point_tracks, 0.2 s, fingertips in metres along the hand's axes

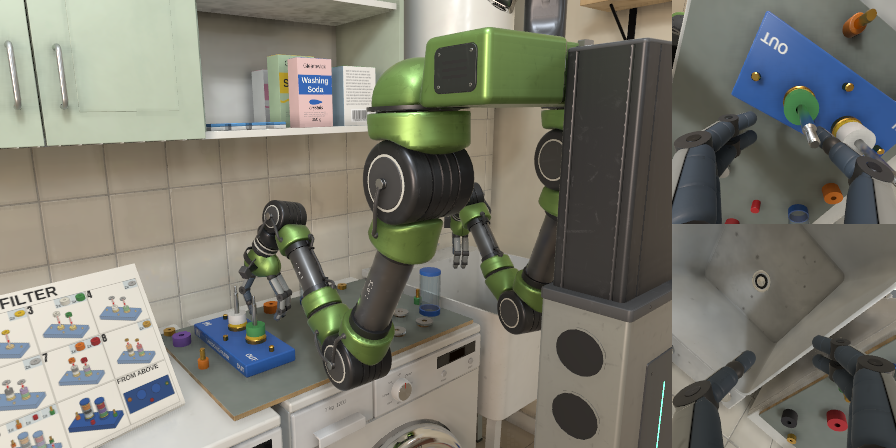R 368 100 1509, 4 90 43, -6 44 -90, 62, tips 0 -40 146, 12 39 147, -12 39 147. L -163 201 1164, 5 98 20, -89 -5 46, 59, tips 0 39 145, 12 -38 147, -12 -37 147. Base. Camera 546, -3 -98 -21
0: (459.1, 220.1, 1.457)
1: (454.4, 249.3, 1.546)
2: (458.7, 262.7, 1.473)
3 thumb: (0.000, -0.040, 0.146)
4 index: (0.012, 0.039, 0.147)
5 middle: (-0.012, 0.039, 0.147)
10: (260.9, 259.6, 1.140)
11: (251.4, 307.1, 1.182)
12: (279.2, 311.3, 1.146)
13 thumb: (0.000, 0.039, 0.145)
14 index: (0.012, -0.038, 0.147)
15 middle: (-0.012, -0.037, 0.147)
base: (0.000, 0.000, 0.000)

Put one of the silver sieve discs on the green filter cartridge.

0: (459.3, 220.1, 1.457)
1: (454.6, 249.3, 1.546)
2: (458.8, 262.8, 1.472)
3 thumb: (0.000, -0.041, 0.146)
10: (293.5, 257.9, 1.157)
11: (281.7, 304.3, 1.201)
12: (311.5, 309.2, 1.161)
13 thumb: (0.000, 0.040, 0.146)
14 index: (0.012, -0.040, 0.147)
15 middle: (-0.012, -0.040, 0.147)
